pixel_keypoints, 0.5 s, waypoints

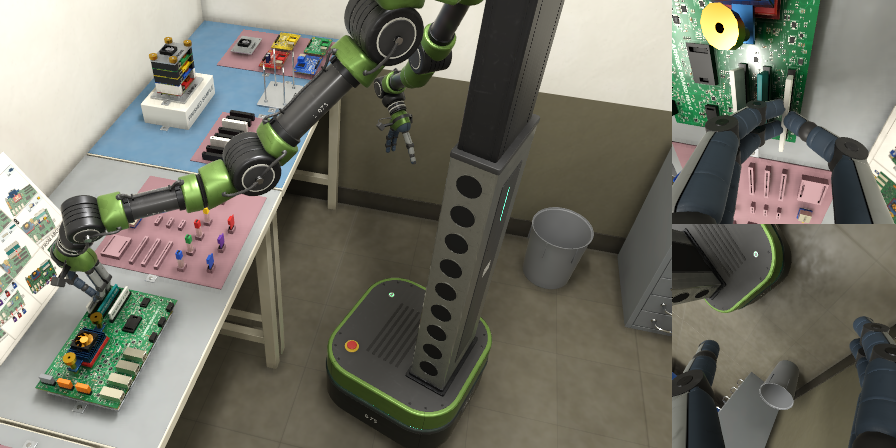R 227 -243 2151, 9 89 45, -44 -37 82, 126, tips 0 -75 146, 12 74 147, -12 74 147. L -532 151 1371, 12 74 66, -96 -8 26, 0, tips 0 8 143, 12 -7 146, -12 -7 146. Base. Camera 2000, 2 -72 -70

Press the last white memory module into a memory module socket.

R562344500i500500500m500500500 L240549507258606507266607507t500468478i500530481m500529481 B500500500
